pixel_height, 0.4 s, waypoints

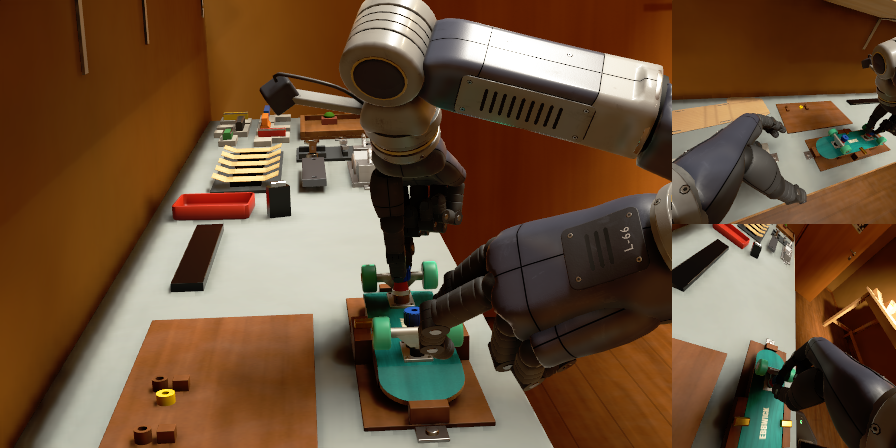R 54 268 865, 0 100 -1, 26 1 96, 4, tips 16 33 124, 16 61 125, 7 43 69, -10 40 61, -21 39 55. L 111 210 544, -2 70 71, 100 0 3, 91, tips 15 6 124, 24 -100 125, 6 -101 125, -10 -40 66, -21 -39 59. Base. Camera 331, -1 26 97, 100 3 0

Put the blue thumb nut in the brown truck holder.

R403262062501397500496t500512496i502487495m500500495r500501496l500501497 L531325120500500500501t500501500m500500500r500500500l500500500 B500500500
